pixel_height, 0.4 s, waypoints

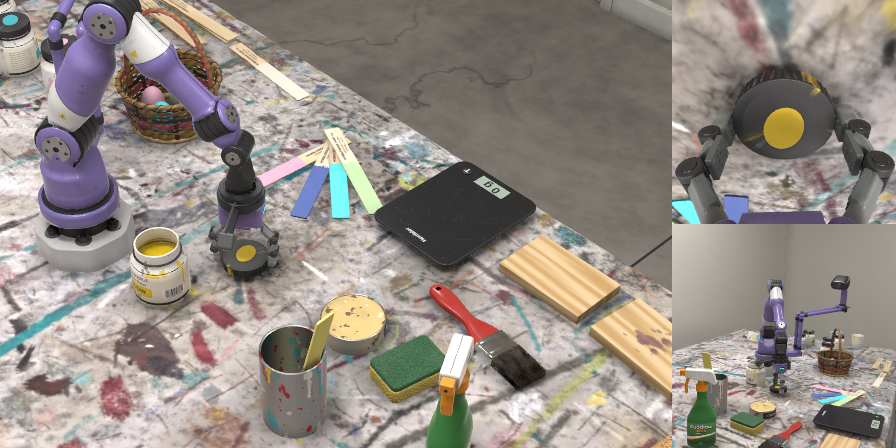R -135 1156 1251, 0 100 0, -99 0 12, 69. Camera 1173, 0 66 75, 100 0 0

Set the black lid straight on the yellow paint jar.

R217217120500474501490
